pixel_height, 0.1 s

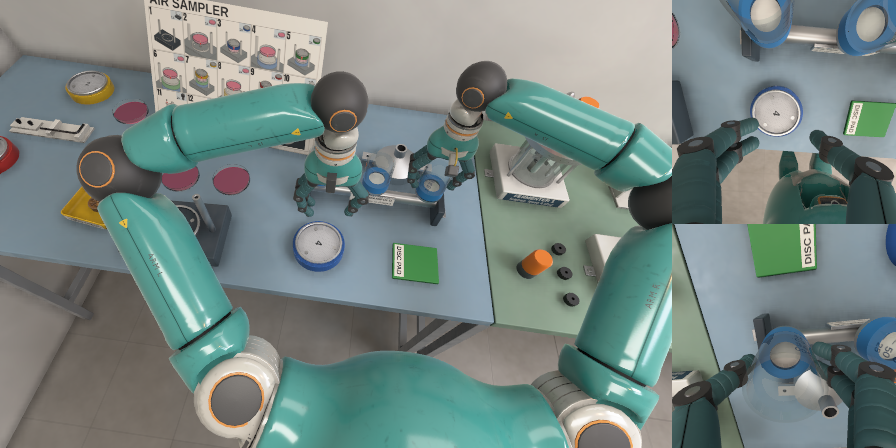R 249 548 445, 2 100 0, -99 1 17, 59, tips 0 -38 145, 12 39 146, -12 37 147. L 23 512 343, 0 100 0, 100 0 -10, 55, tips 0 37 145, 12 -35 147, -12 -35 147. Base. Camera 658, 6 86 51, 100 -7 0

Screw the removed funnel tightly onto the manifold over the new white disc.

R433180110499455500505t500498500i500502500m500503500 L329207146500500500501t500499500i500500500m500500500
